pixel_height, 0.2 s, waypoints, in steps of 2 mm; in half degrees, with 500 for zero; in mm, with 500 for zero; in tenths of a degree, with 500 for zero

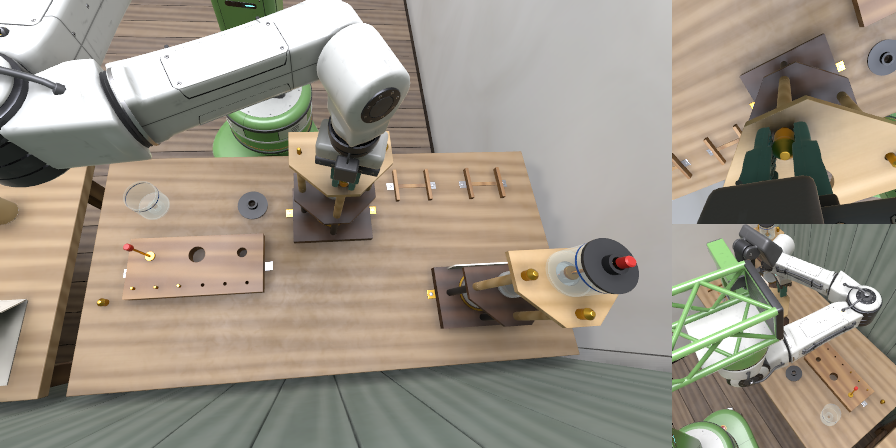R 48 472 238, 1 100 0, -98 1 20, 18. Base. Camera 1541, 6 95 31, 100 -7 0

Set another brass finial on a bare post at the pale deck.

R343180531500500500482 B500500500
